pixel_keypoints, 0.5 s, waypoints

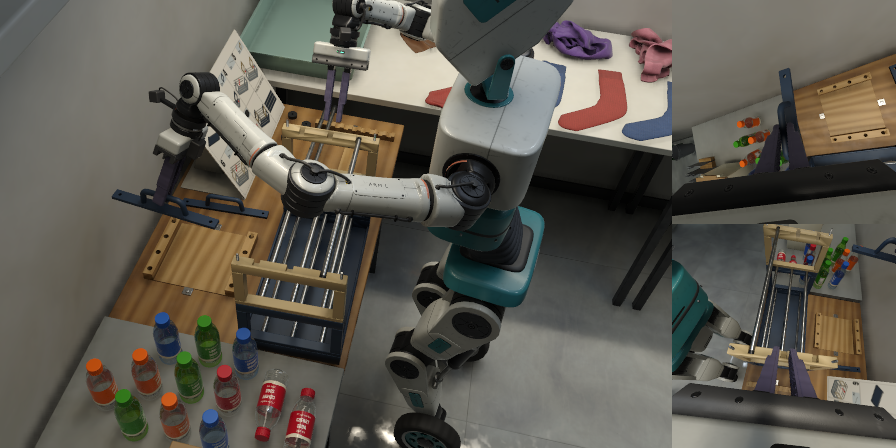R -7 -258 1686, -14 95 29, -98 -18 10, 18. L -364 -57 1478, -40 79 47, 28 -39 88, 12. Base. Camera 2174, 4 -66 -75

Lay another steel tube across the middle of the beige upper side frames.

R495284610496354608481350608 L343387500329455497324460503 B500500500
